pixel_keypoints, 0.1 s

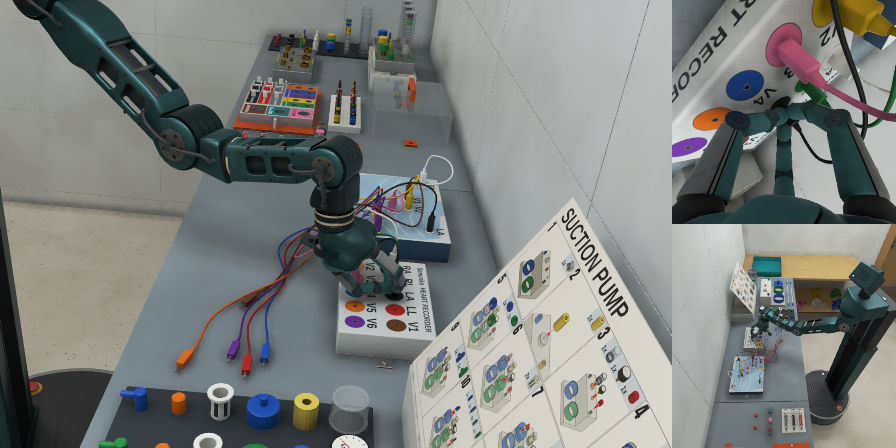R 86 99 1171, 60 61 52, 73 -69 -4, 3, tips 0 -3 149, 11 6 150, -11 6 150. Base. Camera 705, 9 -87 -48

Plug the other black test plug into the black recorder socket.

R509527501548599501556588502t500510494i483490489m517490490
